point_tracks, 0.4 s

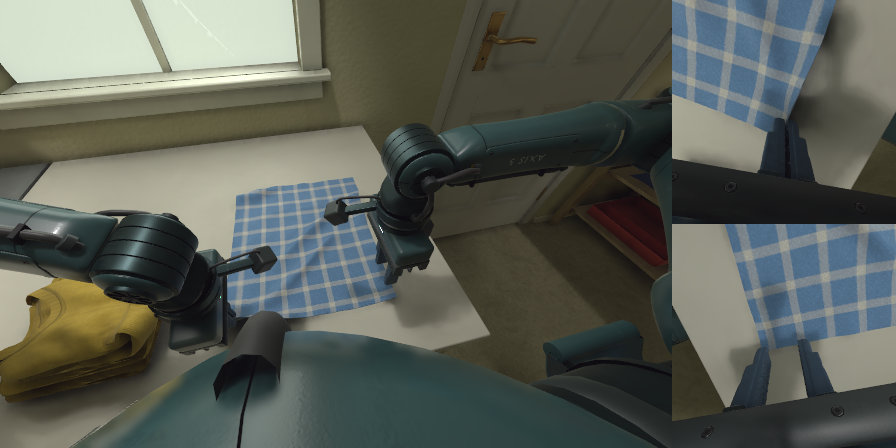R 84 72 428, 0 66 75, -23 -73 64, 30. L -166 145 394, -3 56 83, 23 81 -53, 2. Base. Head -14 49. Camera 1228, 0 -66 -75
0: (398.9, 217.5, 0.338)
1: (391.1, 279.6, 0.412)
2: (380.2, 254.4, 0.444)
10: (192.8, 291.6, 0.294)
11: (226.2, 325.2, 0.388)
12: (226.1, 310.8, 0.399)
base: (0.000, 0.000, 0.000)
head: (-0.239, 0.847)

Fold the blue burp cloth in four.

0: (401.0, 229.0, 0.345)
1: (392.5, 287.3, 0.420)
2: (382.4, 263.3, 0.450)
10: (192.9, 291.5, 0.294)
11: (226.2, 324.7, 0.388)
12: (226.1, 311.4, 0.399)
head: (-0.241, 0.847)
